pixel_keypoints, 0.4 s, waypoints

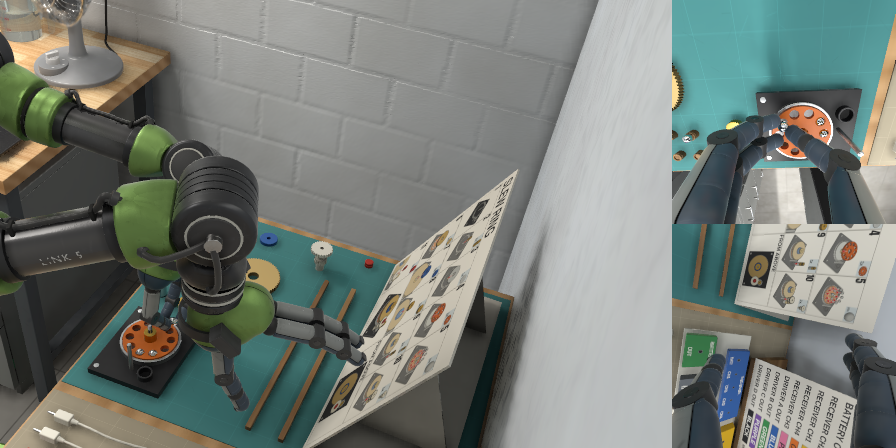R -45 161 787, 53 63 57, 84 -45 -29, 126, tips 0 -75 146, 12 74 147, -12 74 147. L -244 136 1073, -11 77 63, -45 52 -72, 2, tips 0 10 146, 12 -12 147, -12 -7 146. Camera 854, 11 -77 -62

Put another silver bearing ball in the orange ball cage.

R389629501i500500500m500500500 L328566499327662500335651497t500496499i500505498m500499501
